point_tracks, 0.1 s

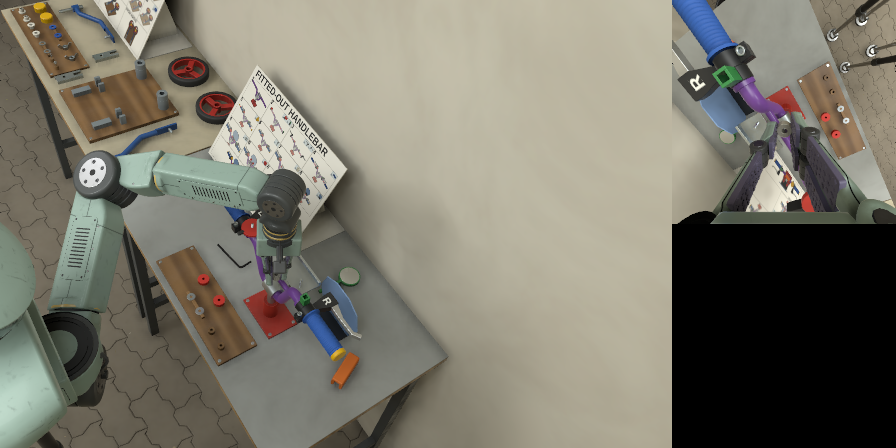R -122 99 1228, -11 61 79, -99 -1 -13, 16. Base. Camera 1263, 14 -61 -78
0: (277.9, 236.8, 1.134)
1: (284.4, 271.1, 1.231)
2: (266.9, 271.1, 1.226)
base: (0.000, 0.000, 0.000)

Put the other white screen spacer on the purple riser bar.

0: (300.7, 228.3, 1.157)
1: (300.6, 263.0, 1.252)
2: (291.1, 262.9, 1.249)
